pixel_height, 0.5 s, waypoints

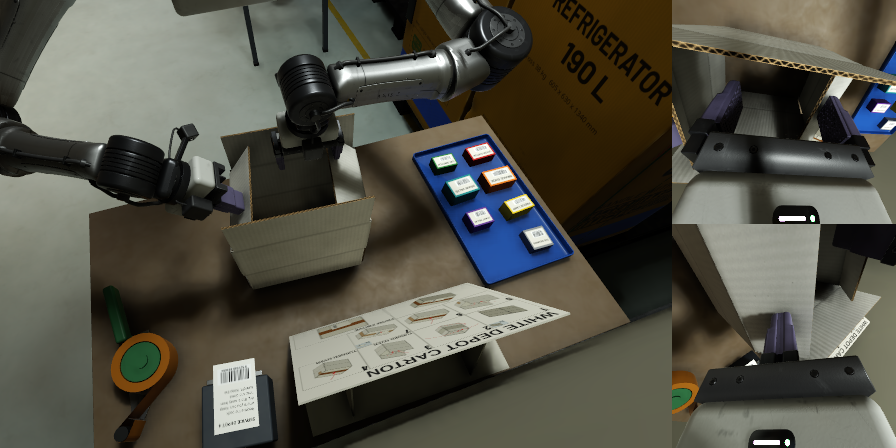R -164 549 350, 66 74 16, 71 -68 19, 0. L -41 541 456, -4 98 17, 97 0 25, 94. Base. Camera 808, 2 87 49, 100 -2 0

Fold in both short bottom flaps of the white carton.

R245210221501500501501 L298162243500500500500 B500500500
